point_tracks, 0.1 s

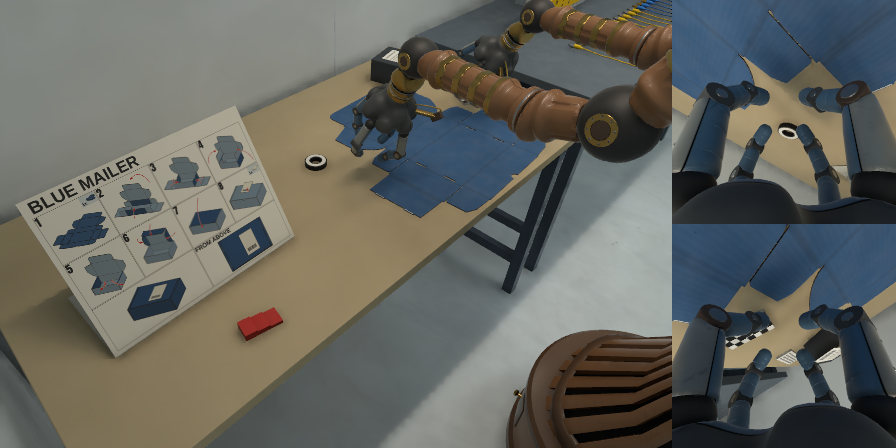R 385 -413 1439, -38 34 86, -58 -81 6, 60, tips 0 -40 179, 40 0 178, 0 40 178, -40 0 178. L 88 -197 1215, -27 48 84, 63 74 -22, 59, tips 0 40 179, 39 0 179, 0 -39 179, -39 0 179. Base. Camera 748, -1 -74 -68
0: (493.0, 56.6, 1.336)
1: (474.4, 93.2, 1.436)
2: (458.1, 71.7, 1.442)
3: (0.000, -0.040, 0.179)
4: (0.040, 0.000, 0.178)
5: (0.000, 0.040, 0.178)
6: (-0.040, 0.000, 0.178)
10: (388.1, 111.1, 1.115)
11: (381.0, 154.8, 1.206)
12: (360.2, 132.2, 1.224)
13: (0.000, 0.040, 0.179)
14: (0.039, 0.000, 0.179)
15: (0.000, -0.039, 0.179)
16: (-0.039, 0.000, 0.179)
base: (0.000, 0.000, 0.000)

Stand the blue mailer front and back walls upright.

0: (492.8, 60.3, 1.341)
1: (474.3, 96.5, 1.442)
2: (458.0, 75.1, 1.447)
6: (-0.040, 0.000, 0.179)
10: (388.7, 114.9, 1.122)
11: (381.6, 158.1, 1.214)
12: (360.8, 135.5, 1.231)
16: (-0.040, 0.000, 0.179)
